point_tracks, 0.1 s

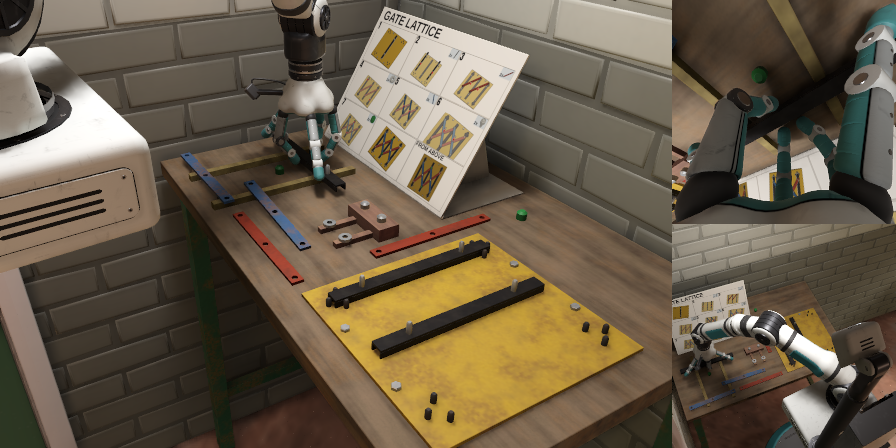R -53 -130 1154, 0 86 51, 87 -25 43, 33, tips 0 -25 146, 109 -35 133, 15 20 147, -14 20 147, -113 -37 129. Base. Camera 512, 0 -86 -52
0: (305.1, 91.2, 1.092)
1: (293.9, 156.3, 1.143)
2: (319.2, 150.4, 1.165)
3: (0.000, -0.025, 0.146)
4: (0.109, -0.035, 0.133)
5: (0.015, 0.020, 0.147)
6: (-0.014, 0.020, 0.147)
7: (-0.113, -0.037, 0.129)
base: (0.000, 0.000, 0.000)

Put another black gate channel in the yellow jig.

0: (305.2, 91.6, 1.093)
1: (294.2, 156.6, 1.143)
2: (319.2, 150.8, 1.166)
3: (0.000, -0.023, 0.146)
4: (0.112, -0.037, 0.130)
5: (0.014, 0.019, 0.147)
6: (-0.013, 0.018, 0.147)
7: (-0.113, -0.036, 0.129)
